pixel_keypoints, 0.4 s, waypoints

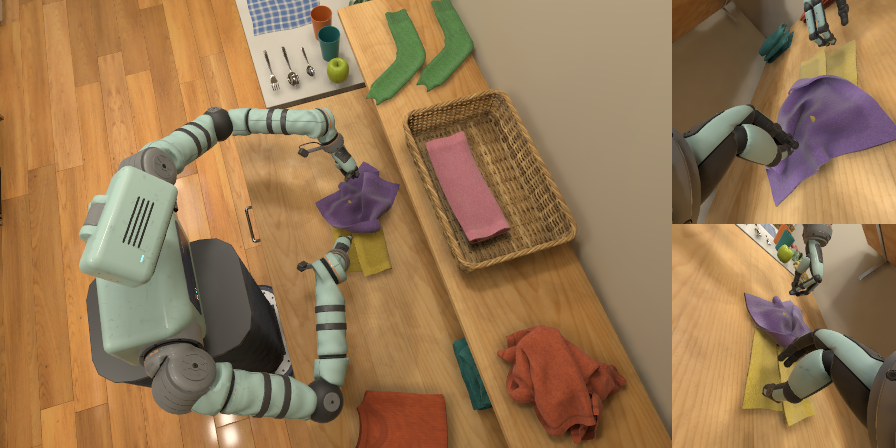R 15 84 1334, 5 35 94, 36 -88 31, 37, tips 13 14 105, 17 64 105, 4 64 105. L 35 -138 1419, 9 42 90, -78 -54 32, 0, tips 11 -40 101, 20 -40 105, 3 -40 105. Base. Camera 2130, -4 -38 -93

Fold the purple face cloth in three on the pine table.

R505529513504561513508536511t500502500i500499499m500498500 L508401512t498502500i502498501m500498501 B500500500
